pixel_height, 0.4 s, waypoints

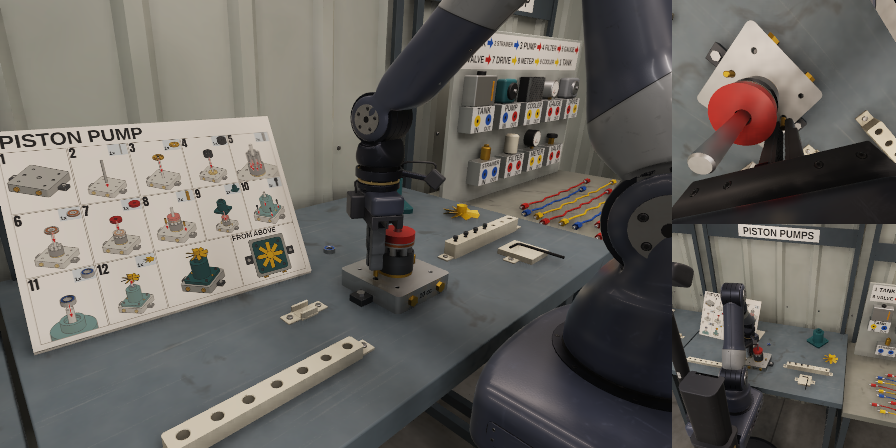R 64 289 624, 0 100 0, 19 0 -98, 6. Base. Camera 352, 0 34 94, 100 -1 0

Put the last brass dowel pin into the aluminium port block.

R373268048500500500494 B500500500
